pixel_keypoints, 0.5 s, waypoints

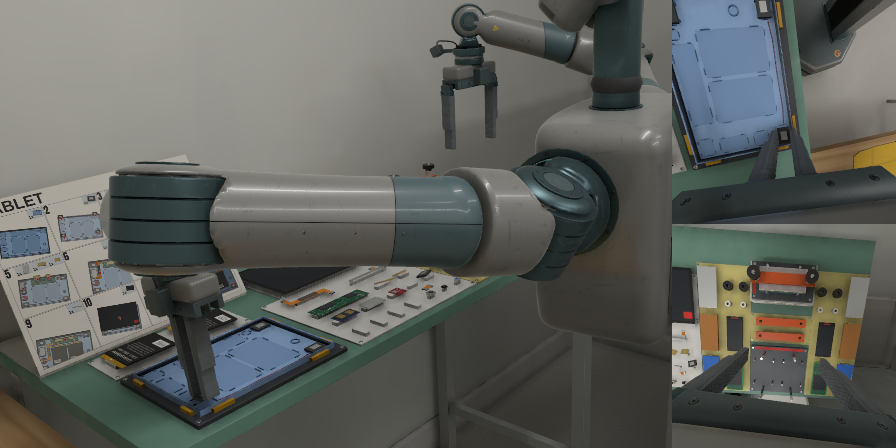R 306 -195 1733, 8 95 29, 76 -25 60, 128. L -186 230 1075, 19 97 18, 69 0 -73, 21. Base. Camera 548, -8 -95 -29

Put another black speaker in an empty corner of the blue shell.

R632291500 L349631502374753506362749499 B500500500
